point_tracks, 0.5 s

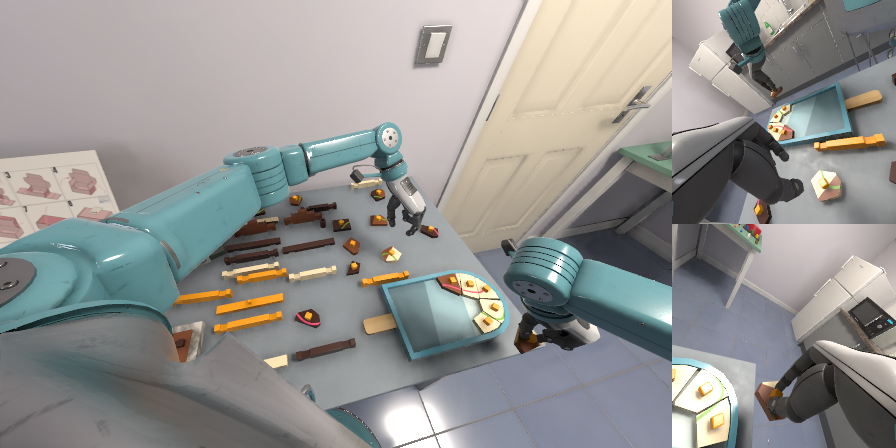R 378 212 424, 0 69 72, 94 25 -24, 3, tips 15 32 124, 16 57 126, 7 44 68. L 169 8 585, 0 69 72, -75 -48 46, 19, tips 15 -24 125, 15 -71 126, 6 -44 74. Base. Head 32 46. Camera 552, 0 -69 -72
0: (585.3, 309.0, 0.338)
1: (527.2, 332.8, 0.427)
2: (541.5, 337.4, 0.422)
3: (0.015, 0.032, 0.124)
4: (0.016, 0.057, 0.126)
5: (0.007, 0.044, 0.068)
10: (411.2, 189.4, 0.498)
11: (393.5, 222.7, 0.594)
12: (406.5, 229.8, 0.576)
13: (0.015, -0.024, 0.125)
14: (0.015, -0.071, 0.126)
15: (0.006, -0.044, 0.074)
base: (0.000, 0.000, 0.000)
head: (0.558, 0.807)

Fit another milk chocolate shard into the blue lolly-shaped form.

0: (511.3, 292.8, 0.384)
1: (473.5, 317.4, 0.473)
2: (483.9, 321.7, 0.467)
3: (0.016, 0.037, 0.123)
4: (0.017, 0.053, 0.124)
5: (0.006, 0.044, 0.069)
10: (411.2, 189.6, 0.498)
11: (393.5, 222.9, 0.594)
12: (406.4, 230.0, 0.576)
13: (0.015, -0.023, 0.125)
14: (0.015, -0.070, 0.126)
